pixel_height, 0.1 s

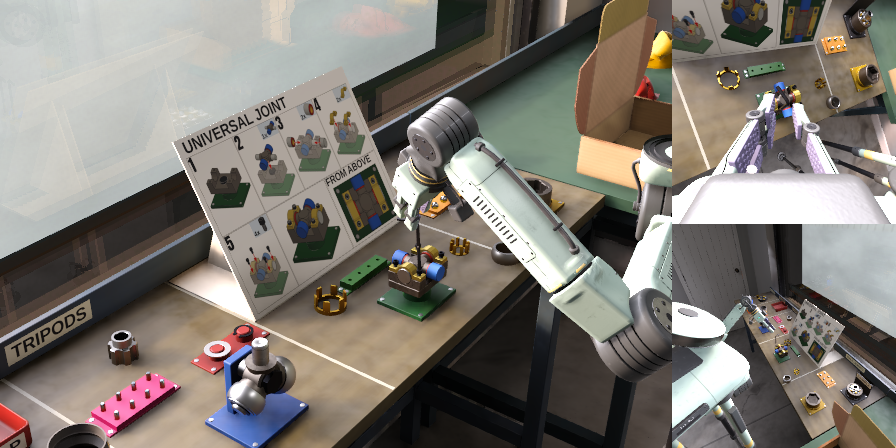R 122 665 1238, -6 78 62, 79 -34 51, 22. Base. Camera 876, 0 49 87, 100 0 0

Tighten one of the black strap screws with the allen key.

R414206210484489493500 B500500500
